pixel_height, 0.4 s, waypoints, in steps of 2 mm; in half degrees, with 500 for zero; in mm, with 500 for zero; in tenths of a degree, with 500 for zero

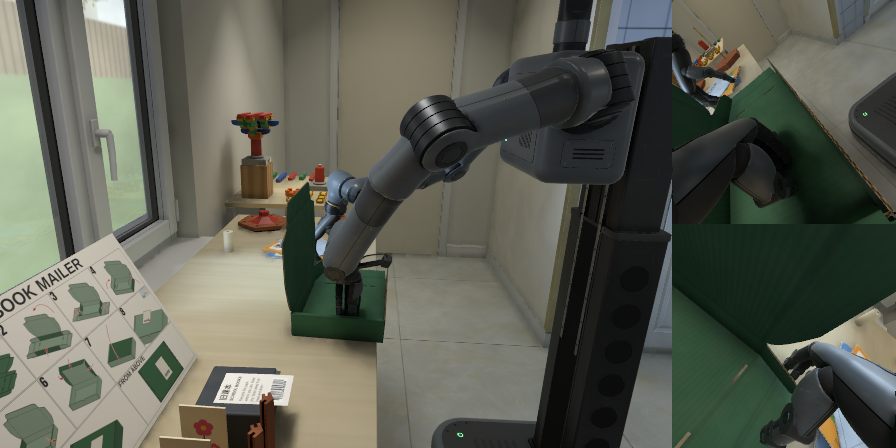R -5 488 1265, 37 93 -4, -92 37 9, 75, tips 17 1 123, 28 93 125, 6 93 124, -17 93 121. L 45 521 976, -2 98 -19, -7 -19 -98, 20, tips 17 -28 124, 25 -64 124, 6 -66 124, -14 -65 121. Base. Camera 1242, 0 29 96, 100 -1 0

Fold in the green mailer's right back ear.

R344262377500500502501t500500500i500500500m500500500r500500500 L351320354498500500508t500500500i501486503m500499501r500500499 B500500500
